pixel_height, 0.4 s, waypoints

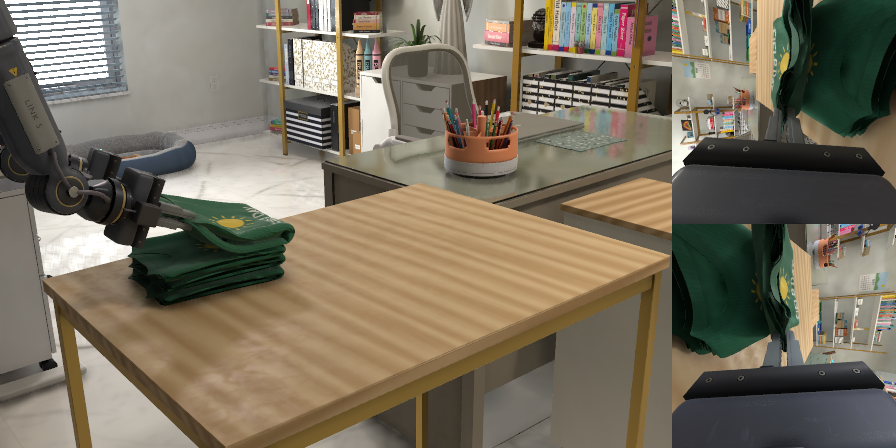R -255 394 1204, 65 43 62, 36 -90 23, 7. L -339 395 1330, 83 42 36, -35 90 -25, 6. Base. Camera 531, -1 32 95, 100 3 0

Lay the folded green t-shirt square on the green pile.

R177227127503500496498 L143205126503499496498
